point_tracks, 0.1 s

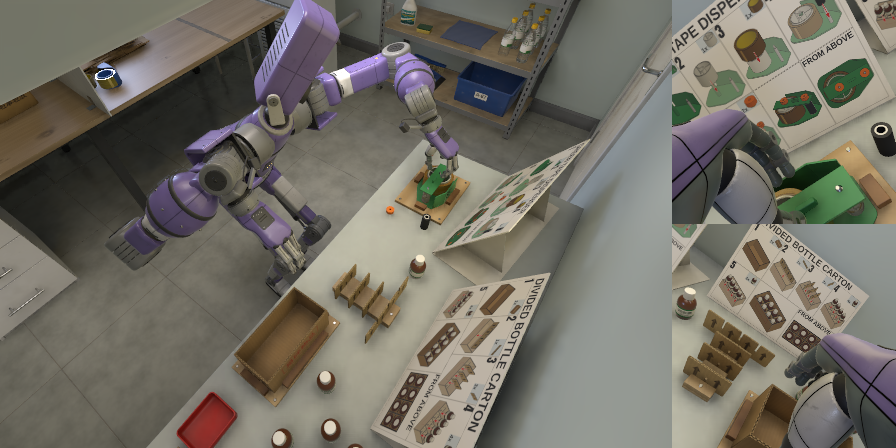R -126 57 827, 3 59 81, 80 47 -38, 96, tips 15 -12 123, 21 106 124, 4 106 125, -13 107 122. L 313 -168 1114, 3 59 81, -80 -48 37, 32, tips 15 -23 124, 24 -71 125, 6 -70 125, -10 -40 66. Base. Camera 935, -3 -59 -81
0: (271.1, 216.1, 0.730)
1: (262.0, 235.5, 0.849)
2: (299.5, 260.6, 0.805)
3: (0.015, -0.012, 0.123)
4: (0.021, 0.106, 0.124)
5: (0.004, 0.106, 0.125)
6: (-0.013, 0.107, 0.122)
10: (444.9, 138.7, 1.017)
11: (428.8, 165.2, 1.124)
12: (444.1, 172.3, 1.104)
13: (0.015, -0.023, 0.124)
14: (0.024, -0.071, 0.125)
15: (0.006, -0.070, 0.125)
16: (-0.010, -0.040, 0.066)
base: (0.000, 0.000, 0.000)

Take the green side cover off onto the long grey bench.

0: (271.1, 216.0, 0.730)
1: (262.0, 235.4, 0.849)
2: (299.5, 260.5, 0.805)
10: (445.2, 138.5, 1.017)
11: (429.1, 165.2, 1.124)
12: (444.4, 172.3, 1.104)
13: (0.014, -0.024, 0.124)
16: (-0.010, -0.041, 0.065)
